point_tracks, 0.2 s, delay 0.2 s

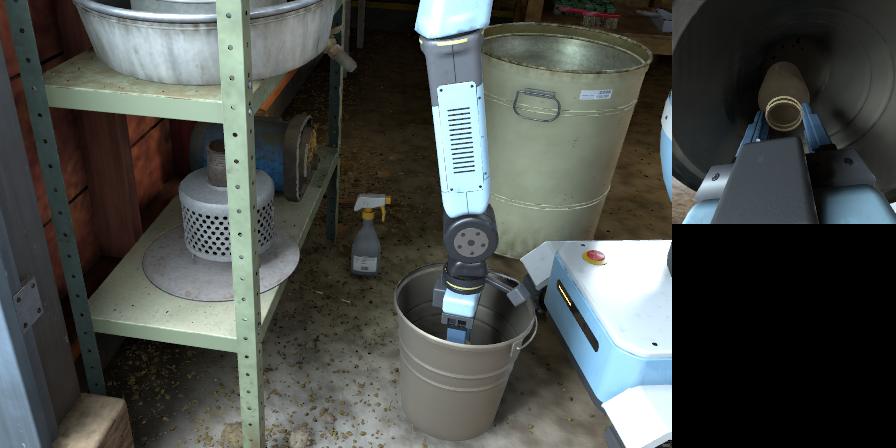R 205 202 1111, 1 87 49, 33 -46 82, 49. Camera 901, 3 -86 -51
0: (463.1, 284.4, 1.052)
1: (453.4, 356.7, 1.082)
2: (460.9, 331.3, 1.139)

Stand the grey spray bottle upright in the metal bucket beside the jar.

0: (463.6, 282.0, 1.051)
1: (453.1, 357.1, 1.075)
2: (461.9, 327.2, 1.142)
